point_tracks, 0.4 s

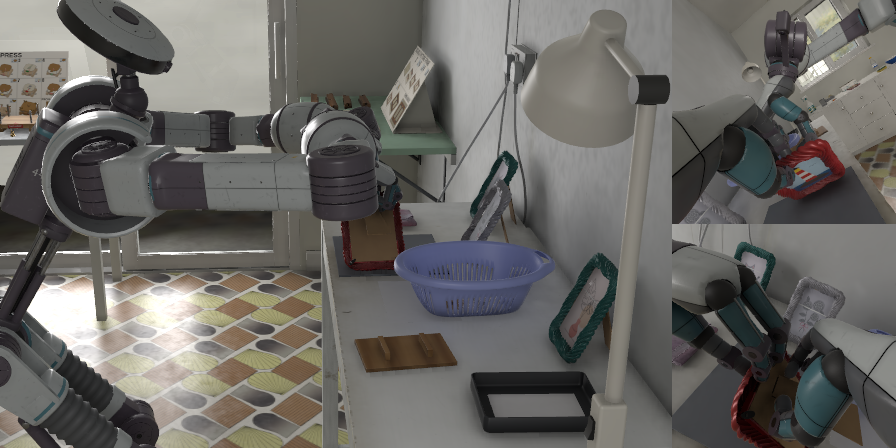R 83 -28 2166, -4 83 56, 99 -4 12, 16, tips 24 32 134, 26 82 136, 9 56 79. L 74 -72 2209, 8 95 -32, -10 32 94, 8, tips 22 -46 152, 30 -73 154, 6 -75 155. Base. Camera 827, 0 -94 -34
0: (373.9, 166.1, 2.099)
1: (363.1, 211.3, 2.164)
2: (378.7, 210.8, 2.168)
3: (0.024, 0.032, 0.134)
4: (0.026, 0.082, 0.136)
5: (0.009, 0.056, 0.079)
10: (362.1, 145.3, 2.247)
11: (365.9, 194.4, 2.222)
12: (367.4, 190.2, 2.196)
13: (0.022, -0.046, 0.152)
14: (0.030, -0.073, 0.154)
15: (0.006, -0.075, 0.155)
base: (0.000, 0.000, 0.000)

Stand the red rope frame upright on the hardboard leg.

0: (373.9, 166.0, 2.099)
1: (366.3, 211.1, 2.165)
2: (375.4, 210.8, 2.167)
3: (0.025, 0.048, 0.127)
4: (0.029, 0.065, 0.128)
5: (0.009, 0.055, 0.080)
10: (362.1, 145.3, 2.247)
11: (365.4, 195.9, 2.231)
12: (367.9, 188.6, 2.186)
13: (0.022, -0.034, 0.153)
14: (0.030, -0.083, 0.154)
15: (0.006, -0.082, 0.154)
